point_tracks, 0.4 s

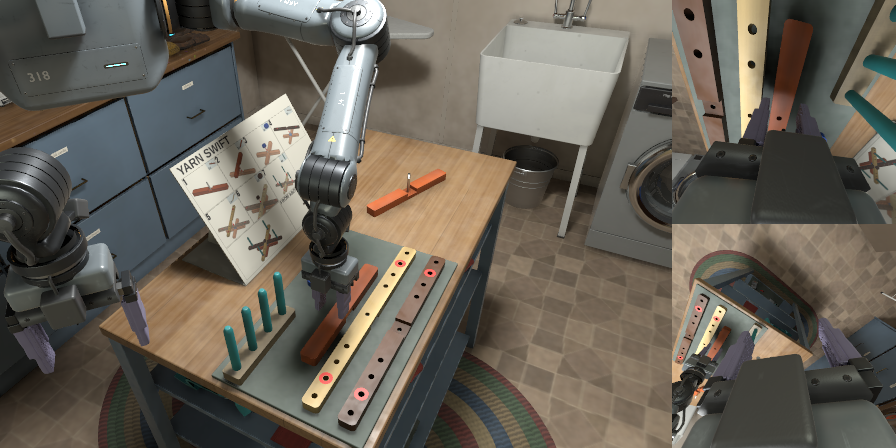R -280 139 586, 3 79 61, -94 24 -26, 94. L -8 158 976, 3 79 61, -88 -27 39, 40. Base. Camera 789, -3 -79 -61
0: (56.4, 266.2, 0.513)
1: (145.0, 328.5, 0.601)
2: (40.9, 357.7, 0.571)
10: (328.5, 258.2, 0.903)
11: (317.5, 299.6, 0.988)
12: (344.7, 309.8, 0.964)
base: (0.000, 0.000, 0.000)

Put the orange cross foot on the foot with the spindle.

0: (56.0, 266.7, 0.513)
1: (144.6, 329.1, 0.601)
2: (40.5, 358.2, 0.571)
10: (329.8, 261.6, 0.911)
11: (318.8, 302.4, 0.995)
12: (345.7, 312.6, 0.972)
